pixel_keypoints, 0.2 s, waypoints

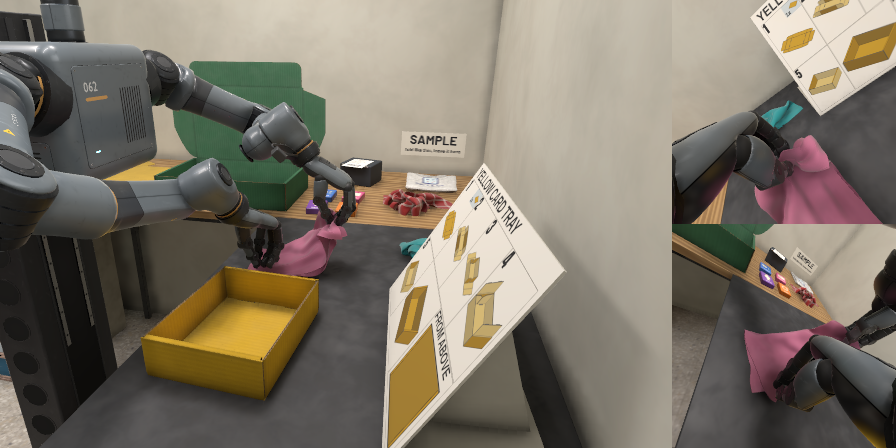R -160 73 941, 2 92 39, 66 -30 68, 0, tips 14 40 123, 24 49 124, 6 51 124, -13 51 121. L -5 -9 960, -1 93 36, -100 -3 5, 0, tips 17 -40 122, 24 -58 124, 6 -55 125, -13 -52 121. Base. Camera 444, 1 -93 -35

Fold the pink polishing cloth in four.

R417470500t501503499i500505501m500500500r500500500 L495406499487489499500490499t500494498i500505498m500503499r500500500 B500500500
